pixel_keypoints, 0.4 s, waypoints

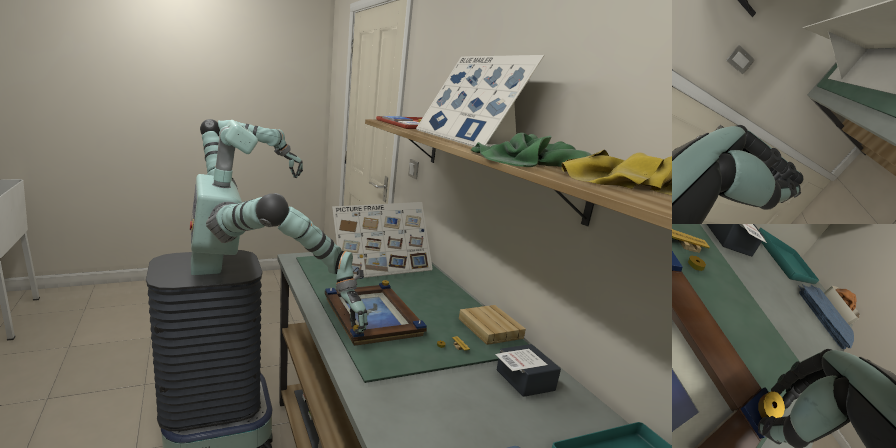R 63 314 1360, -5 94 33, 48 31 -82, 21, tips 13 22 105, 20 57 105, 5 53 104. L -191 -229 2108, -5 94 33, -96 5 -27, 0, tips 12 -36 104, 20 -41 105, 6 -43 105. Base. Camera 1635, 5 -94 -33

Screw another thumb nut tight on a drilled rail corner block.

R522599500511650493527655508t500497500i499504500m500504500 L459389500457426500461426500t500497499i500501499m500502499 B501500500
